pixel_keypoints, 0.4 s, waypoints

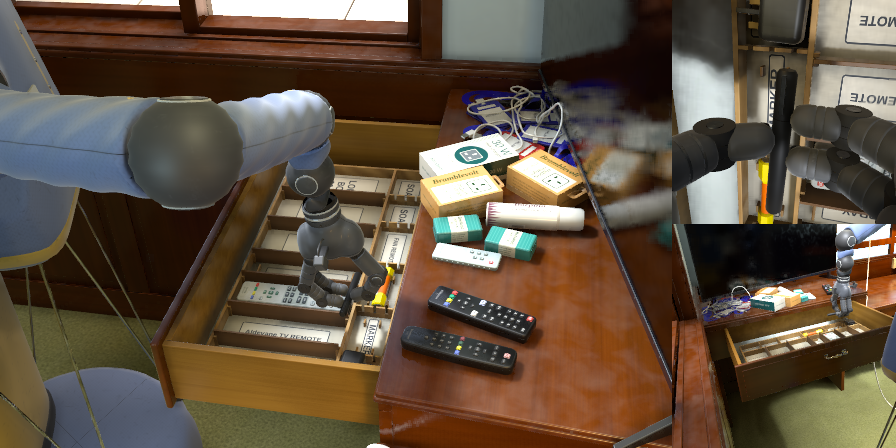R 22 130 1522, 23 80 56, -94 5 33, 8, tips 0 -18 158, 15 13 159, -15 12 160. Base. Camera 1823, -7 -79 -61

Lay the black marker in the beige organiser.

R496574526518650526507651524t500503499i500499500m500498499 B500500500
